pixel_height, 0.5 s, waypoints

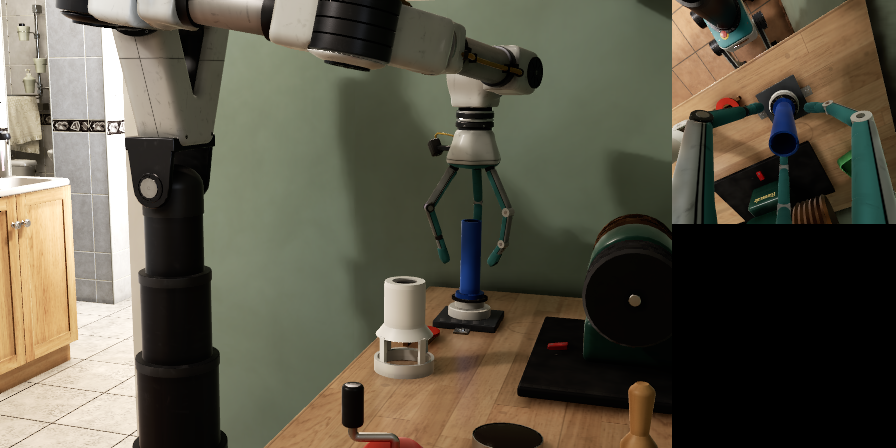R 218 271 1338, 0 100 0, 98 0 22, 70, tips 0 -42 199, 36 21 199, -36 21 199. Camera 384, 0 16 99, 100 0 0

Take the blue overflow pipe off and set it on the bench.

R470254113499502500464t500521500i484491500m516491500
